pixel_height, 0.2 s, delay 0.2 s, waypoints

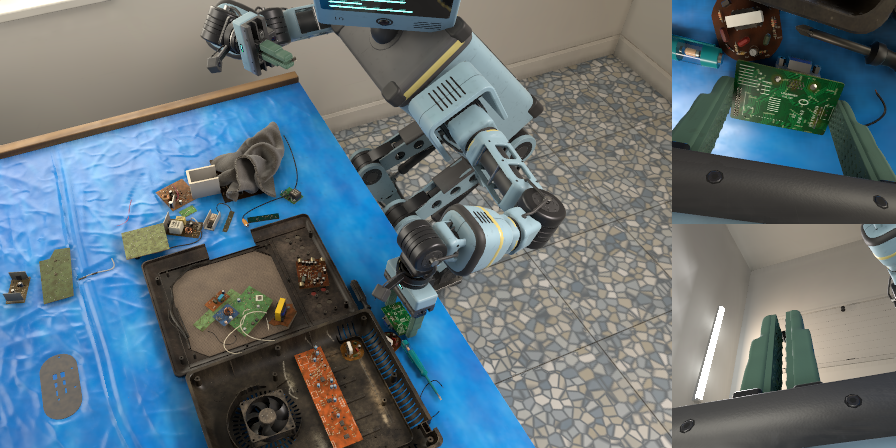R -89 807 1127, 69 -13 -71, 14 99 -5, 5. L 142 1170 783, -10 99 -6, -45 0 89, 72. Camera 1188, 1 75 66, 100 -1 0

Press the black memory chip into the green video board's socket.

R286060378509497490499 L398290082500500500490
